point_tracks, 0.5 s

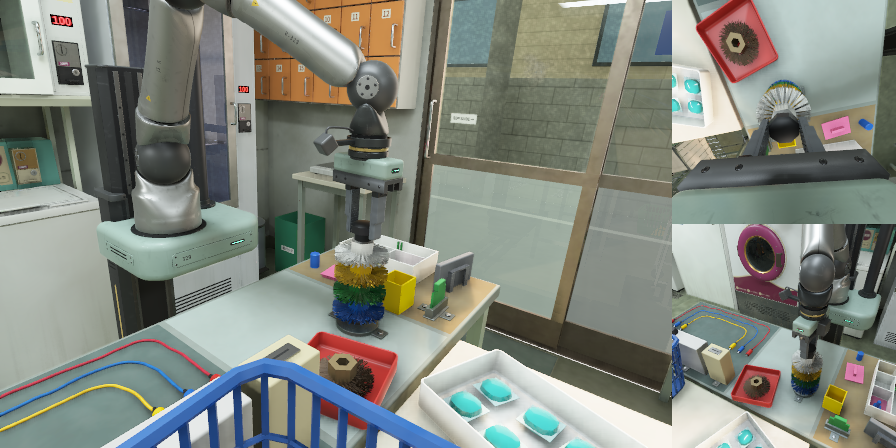R 46 7 670, -4 95 31, -70 -25 67, 41. Camera 399, 4 -95 -31
0: (367.0, 155.5, 0.632)
1: (376.3, 231.9, 0.649)
2: (349.4, 222.6, 0.690)

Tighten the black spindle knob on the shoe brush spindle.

0: (367.5, 156.2, 0.632)
1: (358.9, 232.5, 0.646)
2: (366.6, 223.4, 0.692)
